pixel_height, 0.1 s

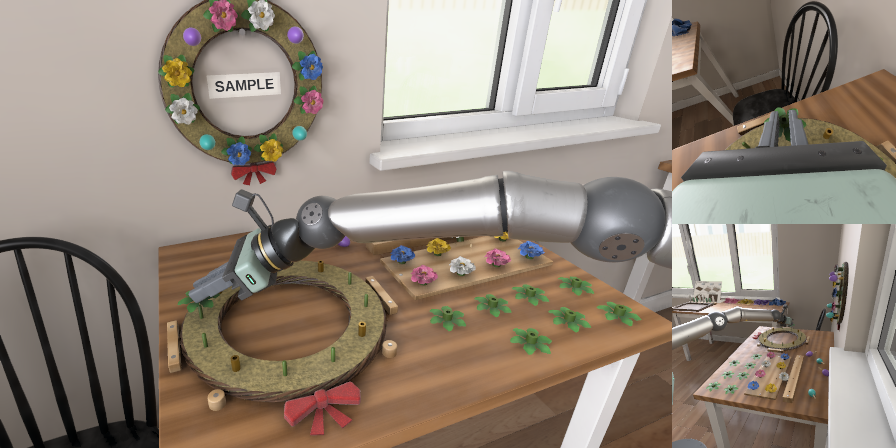R -212 379 530, -86 51 -3, -3 1 100, 14. Base. Camera 454, 0 45 89, 100 0 0

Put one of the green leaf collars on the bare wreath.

R200289074500500500486 B500500500
